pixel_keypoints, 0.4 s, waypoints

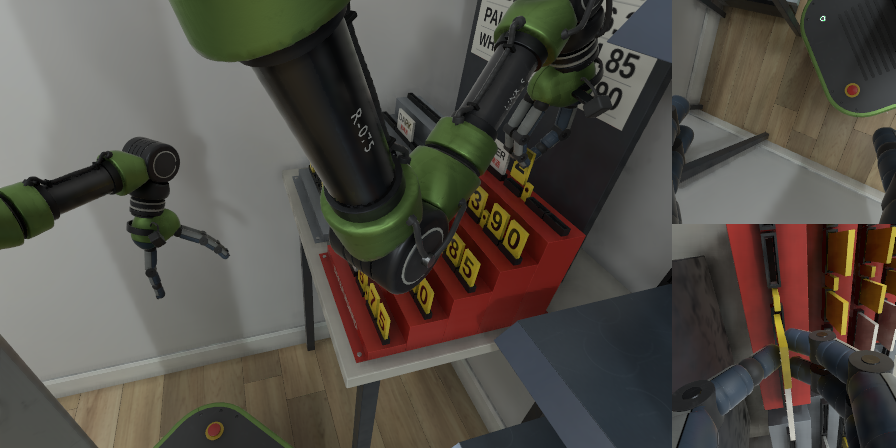R 297 -108 609, -12 75 65, -96 8 -27, 0, tips 0 -9 145, 12 8 146, -12 8 146. L -296 96 800, 43 78 46, -82 55 -15, 126, tips 0 75 145, 12 -74 147, -12 -74 147. Base. Camera 549, 1 -78 -62

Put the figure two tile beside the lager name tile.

R724292510691403508681404508t500513494i500489495m500489495 L318501500 B500500500
